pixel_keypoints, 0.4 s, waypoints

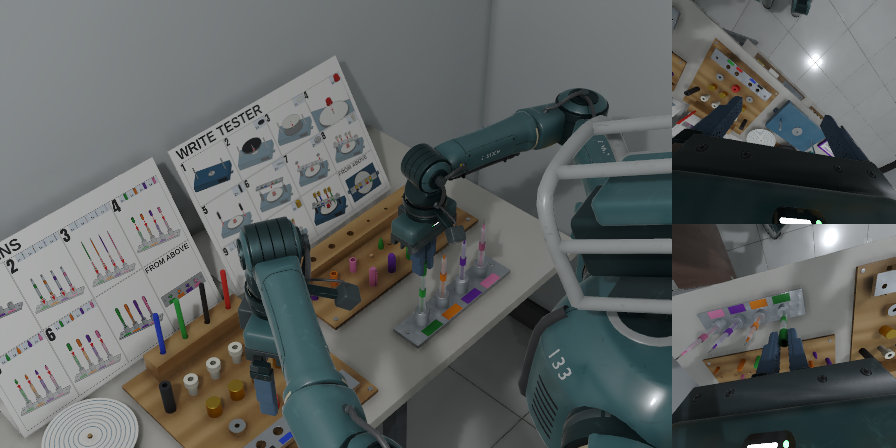R 147 68 1611, 4 74 67, -71 49 -50, 12. L -65 181 1195, 4 74 67, -27 65 -71, 110. Base. Camera 2134, -4 -74 -67

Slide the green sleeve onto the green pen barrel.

R587485504588559502581568505 L440615500 B500500500
